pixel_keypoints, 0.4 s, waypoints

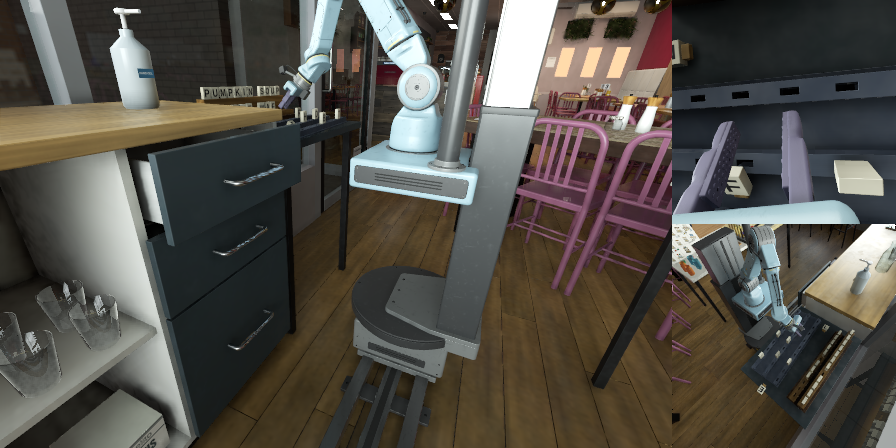R -186 -445 1183, -64 67 38, 22 -32 92, 37. Base. Camera 982, 3 -91 -42

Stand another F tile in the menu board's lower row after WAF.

R465277433451329448457327447 B500500500
